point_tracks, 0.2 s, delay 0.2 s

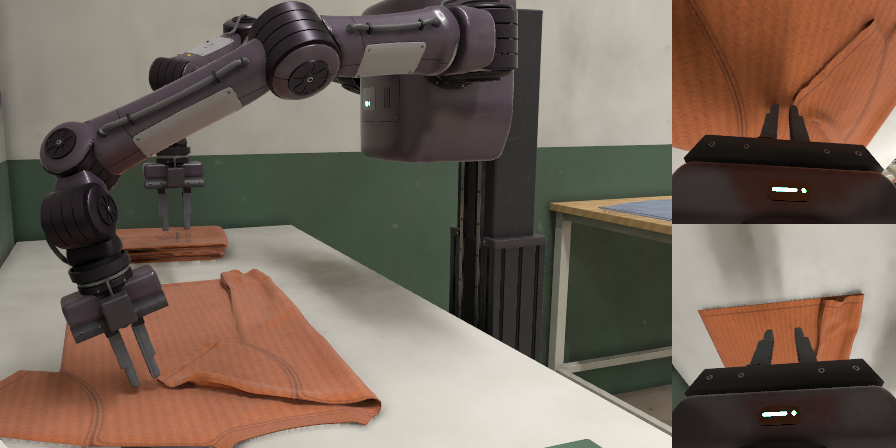R -317 0 1279, 1 99 16, 94 -6 34, 30. L -240 183 803, 26 92 28, 87 -35 35, 14. Base. Camera 341, 0 -99 -16
0: (171.9, 162.1, 1.260)
1: (162.0, 223.7, 1.271)
2: (187.6, 222.1, 1.288)
10: (106.5, 283.5, 0.769)
11: (154.9, 364.2, 0.809)
12: (128.0, 376.3, 0.797)
base: (0.000, 0.000, 0.000)

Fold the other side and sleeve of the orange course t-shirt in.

0: (172.3, 161.8, 1.259)
1: (162.3, 223.4, 1.270)
2: (188.0, 221.8, 1.287)
10: (113.1, 263.2, 0.766)
11: (149.2, 351.7, 0.799)
12: (120.9, 360.4, 0.786)
